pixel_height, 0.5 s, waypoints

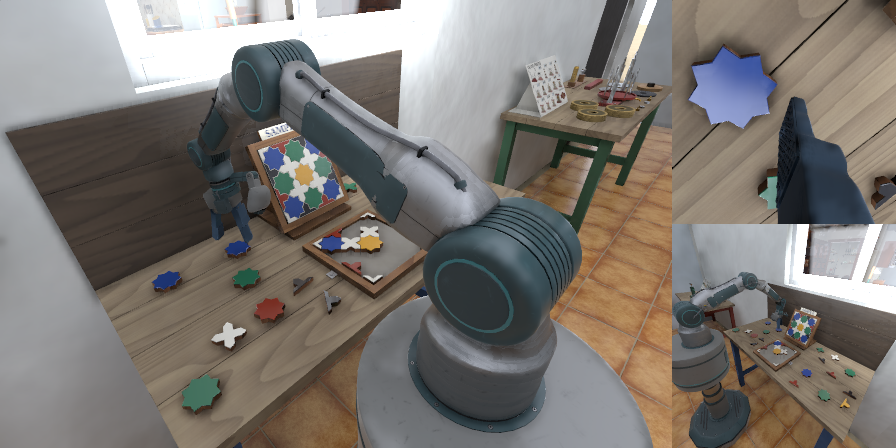R -269 554 794, 19 98 -5, 94 -20 -26, 77. Base. Camera 611, -2 55 83, 100 4 0

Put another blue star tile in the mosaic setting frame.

R246246022500499500500 B500500500
